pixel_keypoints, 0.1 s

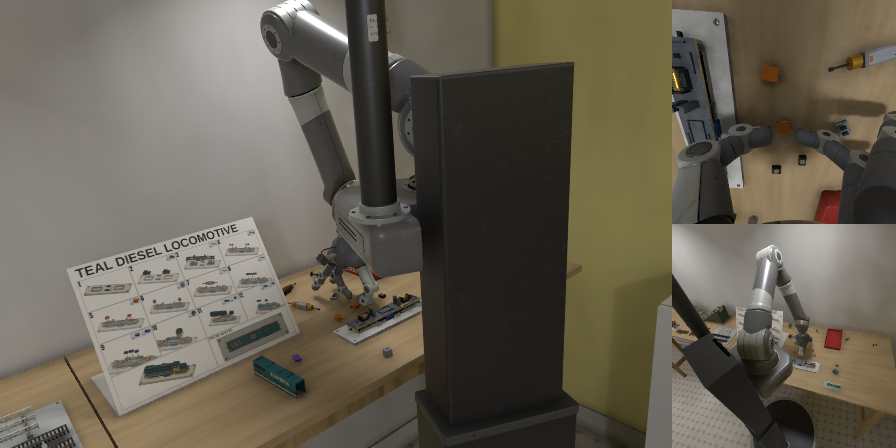R 48 192 1341, 10 95 28, -62 -16 77, 26, tips 0 -26 158, 30 125 157, 0 24 160, -30 124 157. Base. Camera 596, -9 -95 -29

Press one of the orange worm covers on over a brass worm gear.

R513546501522616503513609499t500502500i500500500m500498500r500500500 B500500500
